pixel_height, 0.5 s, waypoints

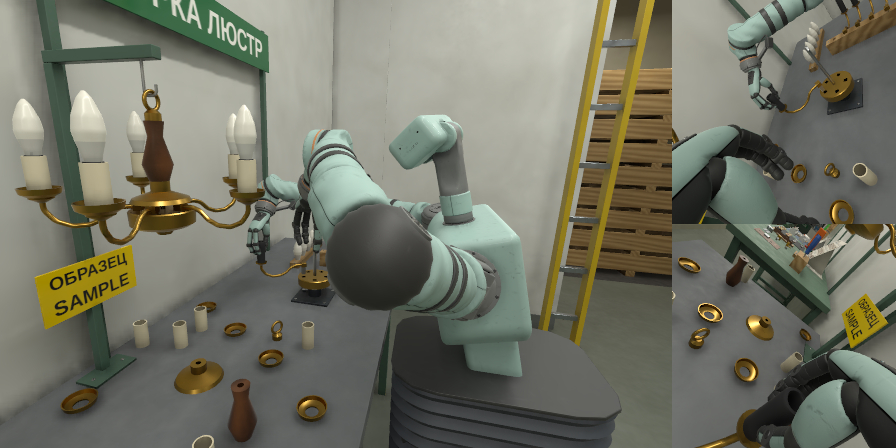R -219 321 960, 6 100 -6, -45 -2 -89, 17, tips 12 24 104, 20 54 105, 5 52 105. L -49 197 640, 0 100 0, 51 0 -86, 46, tips 13 -10 105, 20 -69 105, 5 -69 105. Base. Camera 498, 0 24 97, 100 -2 0

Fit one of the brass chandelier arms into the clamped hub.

R259255160501501497485t503515496i498490497m500495498 L308242302500500500501t500500500i500500500m500501500 B500500500
